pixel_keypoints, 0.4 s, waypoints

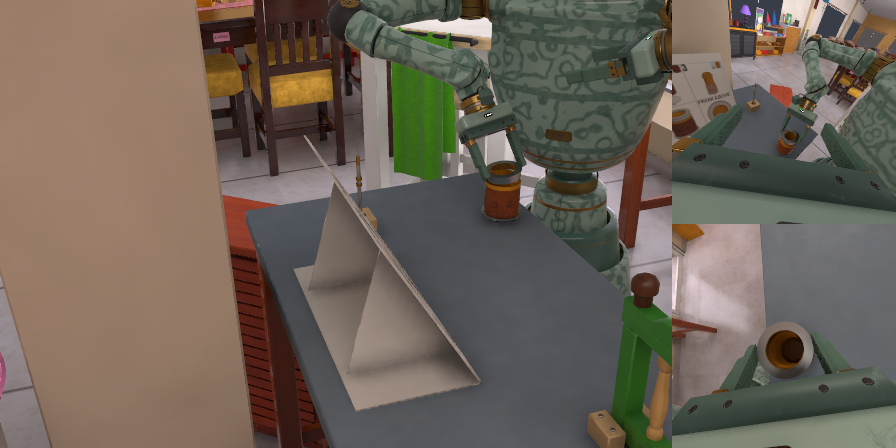R 335 -113 1579, 35 93 -7, -92 32 -23, 73. L 419 -264 1311, -75 6 66, 58 -44 69, 110. Base. Camera 751, -6 -89 -46

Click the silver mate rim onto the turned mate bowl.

R649334504681413503648424502 L821241500 B500500500
